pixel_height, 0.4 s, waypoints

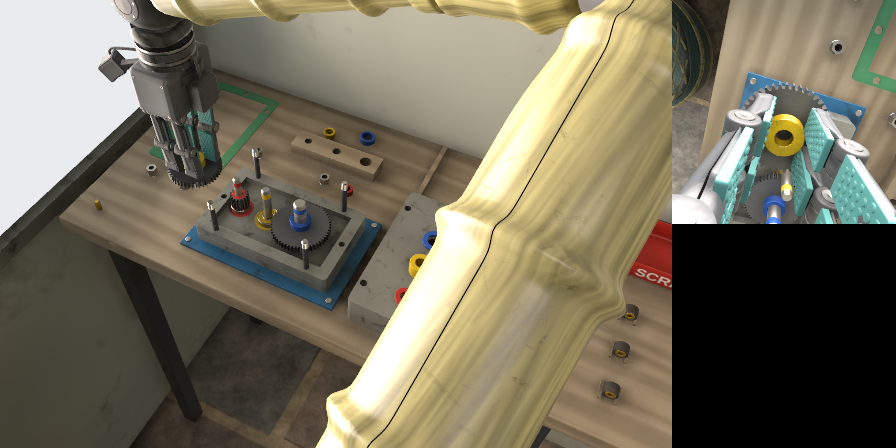R -181 565 579, 0 100 0, 45 0 89, 24. Camera 707, 0 77 63, 100 0 0

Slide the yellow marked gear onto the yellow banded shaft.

R250145164500500500476
